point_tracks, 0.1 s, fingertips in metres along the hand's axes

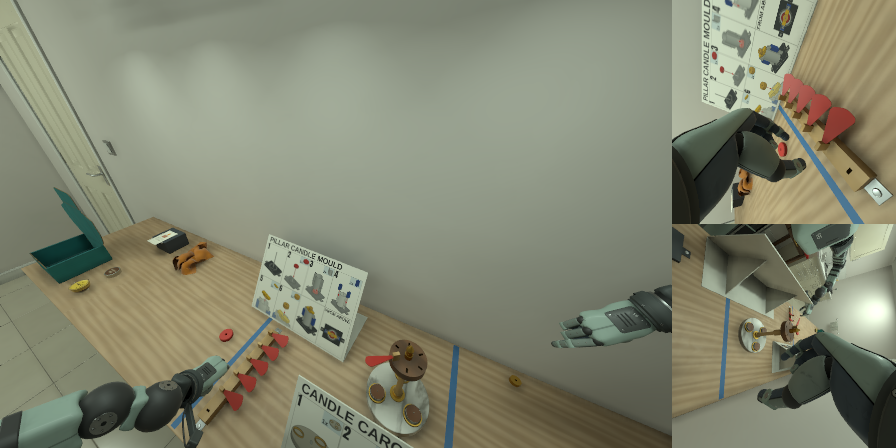R 466 231 444, -8 61 79, -98 10 -17, 33, tips 13 7 104, 13 71 105, 5 36 62, -9 34 55. L -311 405 576, -31 70 64, -49 46 -74, 20, tips 13 -17 104, 12 -62 105, 5 -37 62, -8 -34 55. Base. Camera 748, 0 -86 -51
0: (639.7, 324.2, 0.349)
1: (580.8, 337.2, 0.448)
2: (559.2, 342.3, 0.439)
3 thumb: (0.013, 0.007, 0.104)
4 index: (0.013, 0.071, 0.105)
5 middle: (0.005, 0.036, 0.062)
6 ring: (-0.009, 0.034, 0.055)
10: (212.5, 366.8, 0.500)
11: (207.0, 388.3, 0.561)
12: (220.9, 373.1, 0.591)
13 thumb: (0.013, -0.017, 0.104)
14 index: (0.012, -0.062, 0.105)
15 middle: (0.005, -0.037, 0.062)
16 ring: (-0.008, -0.034, 0.055)
base: (0.000, 0.000, 0.000)

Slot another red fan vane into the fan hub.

0: (639.7, 324.1, 0.350)
1: (580.8, 337.2, 0.449)
2: (559.2, 342.3, 0.439)
6 ring: (-0.008, 0.034, 0.055)
10: (211.6, 367.6, 0.502)
11: (206.0, 389.1, 0.563)
12: (219.8, 373.8, 0.593)
